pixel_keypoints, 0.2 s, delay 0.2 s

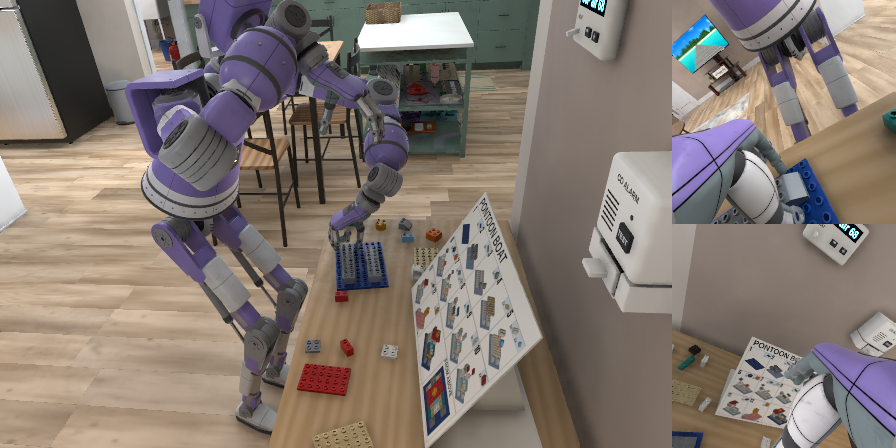R 29 -180 941, 7 85 52, 92 15 -37, 96, tips 15 -12 123, 21 106 124, 4 106 125, -13 107 122. L 28 58 1309, 7 86 51, 100 -7 -1, 26, tips 16 -18 125, 15 -75 125, 7 -44 74, -10 -40 66. Base. Camera 761, -7 -85 -52

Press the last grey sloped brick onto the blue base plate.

R510267500 L510454488523511490503515488t500502500i500498500m500500500r500500500 B500500500
